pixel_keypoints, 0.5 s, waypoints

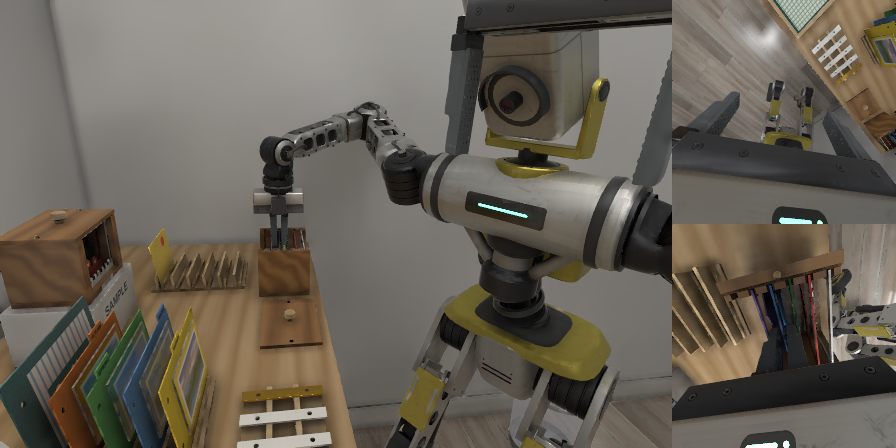R -134 38 898, -3 94 34, 99 -2 15, 10. L 136 -51 254, -4 94 33, -67 -27 69, 110. Base. Camera 448, 4 -94 -33

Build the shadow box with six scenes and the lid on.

R432421482 L747104500 B500500500
